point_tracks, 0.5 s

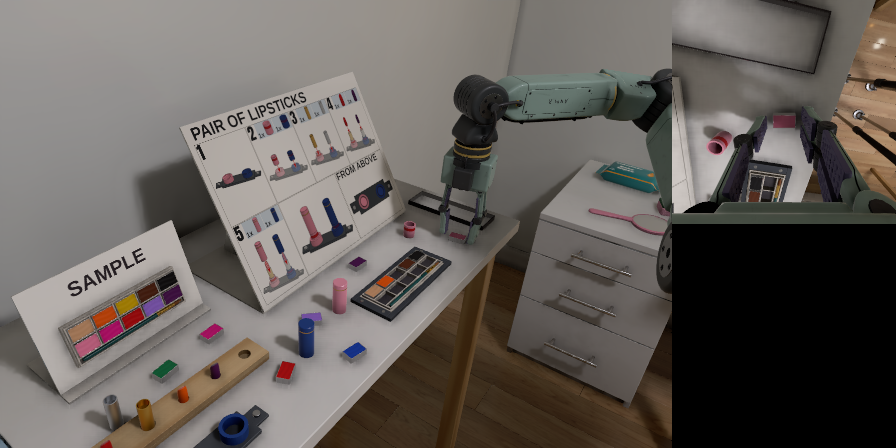R 232 6 986, -2 86 51, 89 25 -38, 43. Base. Camera 529, 2 -86 -51
0: (467.8, 168.2, 0.925)
1: (441.9, 222.0, 0.998)
2: (474.7, 230.5, 0.974)
base: (0.000, 0.000, 0.000)

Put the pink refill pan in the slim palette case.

0: (467.4, 171.1, 0.927)
1: (445.8, 225.6, 0.998)
2: (469.8, 231.9, 0.980)
